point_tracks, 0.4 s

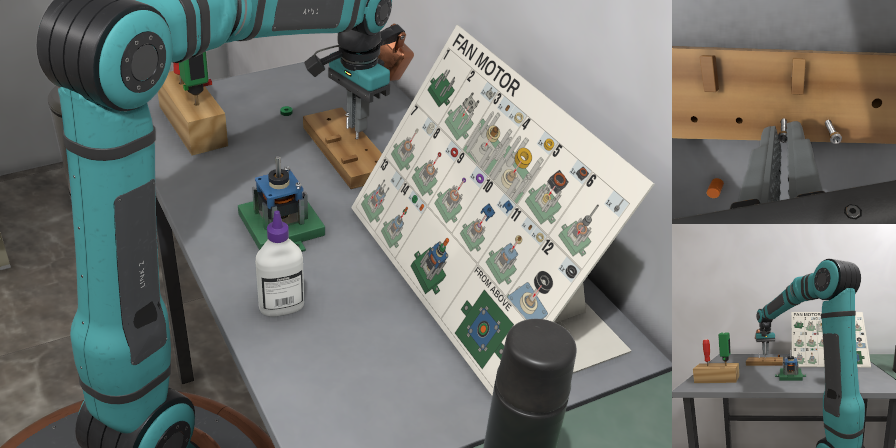R 39 -181 1555, 0 78 63, -63 -49 60, 8. Camera 889, 0 -78 -62
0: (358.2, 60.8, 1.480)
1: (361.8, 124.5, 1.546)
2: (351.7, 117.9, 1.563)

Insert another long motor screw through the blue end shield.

0: (357.9, 49.3, 1.466)
1: (360.1, 113.1, 1.535)
2: (352.8, 108.5, 1.547)
